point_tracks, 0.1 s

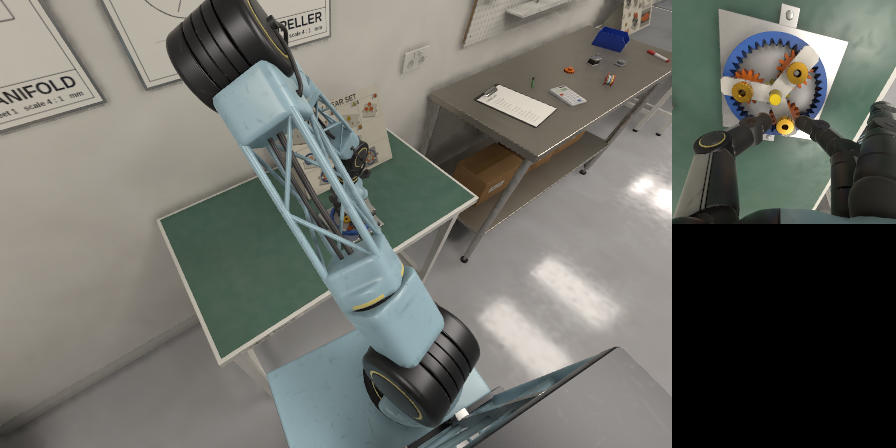R 37 -23 1032, 1 62 79, 69 57 -46, 31, tips 0 -28 175, 30 115 165, 0 26 178, -30 119 162. Camera 868, 0 -61 -79
0: (346.6, 191.4, 0.937)
1: (340.9, 212.1, 1.043)
2: (351.4, 220.4, 1.020)
3: (0.000, -0.028, 0.175)
4: (0.030, 0.115, 0.165)
5: (0.000, 0.026, 0.178)
6: (-0.030, 0.119, 0.162)

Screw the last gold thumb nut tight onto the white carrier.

0: (348.1, 190.0, 0.941)
1: (340.6, 211.4, 1.045)
2: (353.5, 217.7, 1.028)
3: (0.000, -0.028, 0.176)
4: (0.030, 0.123, 0.158)
5: (0.000, 0.026, 0.177)
6: (-0.030, 0.124, 0.158)
